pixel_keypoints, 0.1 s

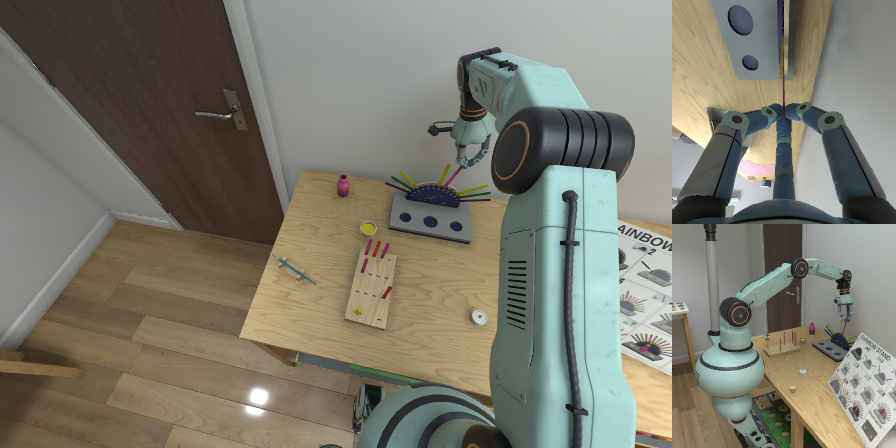R 370 -175 753, 27 59 76, 66 -69 30, 1, tips 0 -8 146, 8 4 146, -7 4 146. Base. Head 12 57. Camera 756, 0 -54 -84

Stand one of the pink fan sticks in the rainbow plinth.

R633354505627411506629406503t500502499i498497498m502499499 B500500500 E499499
